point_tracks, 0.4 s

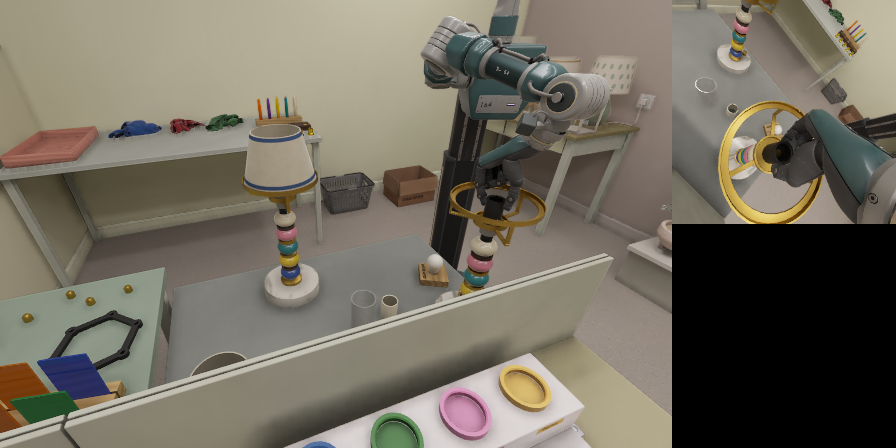R 325 -46 668, 11 91 40, -58 -27 77, 20, tips 14 23 124, 14 70 126, 7 45 63, -10 42 56, -22 42 51. Base. Camera 659, -1 -86 -52
0: (499.8, 141.0, 0.621)
1: (503.8, 202.7, 0.653)
2: (485.2, 198.4, 0.684)
3: (0.014, 0.023, 0.124)
4: (0.014, 0.070, 0.126)
5: (0.007, 0.045, 0.063)
6: (-0.010, 0.042, 0.056)
7: (-0.022, 0.042, 0.051)
base: (0.000, 0.000, 0.000)

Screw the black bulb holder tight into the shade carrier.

0: (501.5, 141.0, 0.623)
1: (504.5, 203.8, 0.649)
2: (485.6, 197.8, 0.689)
3: (0.013, 0.017, 0.124)
4: (0.014, 0.075, 0.126)
6: (-0.010, 0.042, 0.057)
7: (-0.021, 0.042, 0.051)
